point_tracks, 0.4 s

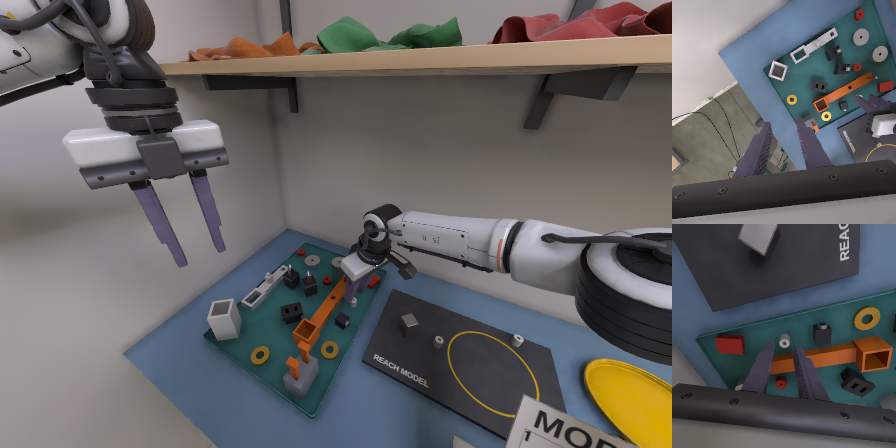R 49 184 598, -15 72 68, -78 33 -53, 32. L -199 36 327, 0 84 54, 78 -33 53, 40. Base. Camera 530, 0 -84 -54
0: (364.5, 265.2, 0.516)
1: (360.6, 287.1, 0.611)
2: (346.2, 296.7, 0.584)
10: (165.6, 167.5, 0.262)
11: (220.1, 240.2, 0.343)
12: (175.0, 256.2, 0.311)
base: (0.000, 0.000, 0.000)

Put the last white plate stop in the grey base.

0: (363.8, 272.6, 0.530)
1: (360.1, 292.9, 0.625)
2: (346.0, 302.5, 0.598)
10: (165.6, 167.7, 0.263)
11: (220.1, 240.2, 0.343)
12: (175.0, 256.2, 0.312)
